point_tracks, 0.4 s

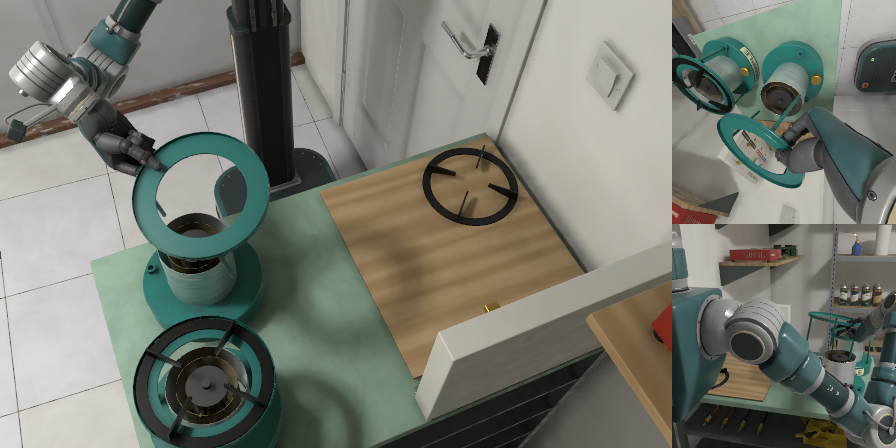R -286 -90 1105, 90 39 -21, -3 53 84, 0, tips 15 42 123, 19 55 125, 6 53 125, -10 43 55, -22 42 50. Base. Camera 1212, 3 -55 -84
0: (93.1, 139.1, 1.130)
1: (153.9, 162.7, 1.096)
2: (156.3, 170.3, 1.113)
3: (0.015, 0.042, 0.123)
4: (0.019, 0.055, 0.125)
5: (0.006, 0.053, 0.125)
6: (-0.010, 0.043, 0.055)
7: (-0.022, 0.042, 0.050)
base: (0.000, 0.000, 0.000)

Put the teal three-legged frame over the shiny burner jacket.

0: (79.2, 166.3, 1.185)
1: (136.6, 189.2, 1.150)
2: (139.1, 196.1, 1.167)
3: (0.015, 0.066, 0.112)
4: (0.019, 0.035, 0.115)
5: (0.005, 0.038, 0.116)
7: (-0.022, 0.042, 0.051)
